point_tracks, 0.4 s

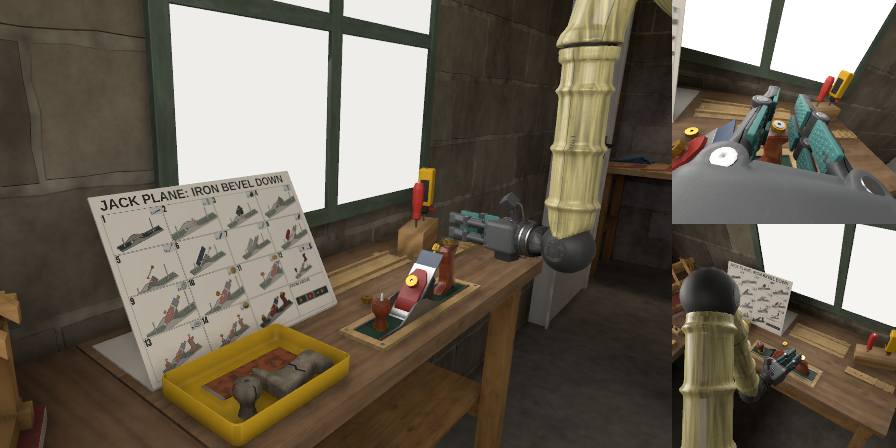R 266 1 1026, -57 -17 80, 82 -12 56, 23. Base. Camera 426, 3 -97 -26
0: (511.1, 234.5, 0.929)
1: (454.8, 224.8, 1.014)
2: (468.9, 222.3, 1.038)
base: (0.000, 0.000, 0.000)

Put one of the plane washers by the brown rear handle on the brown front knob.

0: (499.1, 236.2, 0.957)
1: (445.3, 226.7, 1.041)
2: (459.2, 224.2, 1.065)
